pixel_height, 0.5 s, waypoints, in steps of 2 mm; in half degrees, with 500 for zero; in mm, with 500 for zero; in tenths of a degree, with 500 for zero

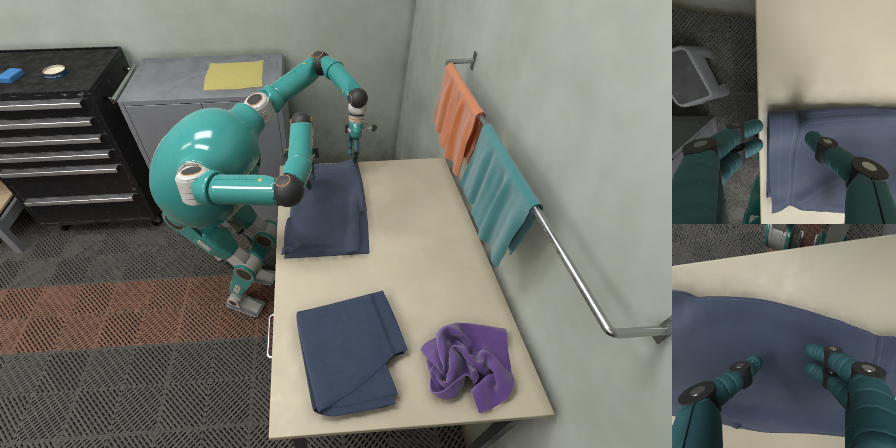R -102 933 1068, 6 99 -10, -4 10 99, 46, tips 0 -32 145, 12 31 146, -12 31 146. L 70 946 1238, -4 99 -16, 7 -16 -98, 46, tips 0 32 146, 12 -31 147, -12 -31 147. Base. Camera 1802, 0 74 67, 100 0 0

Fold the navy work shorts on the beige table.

R318159427494495497501t500499500m500500500 L353156425500500500499t500500500i500500500m500500500 B500500500
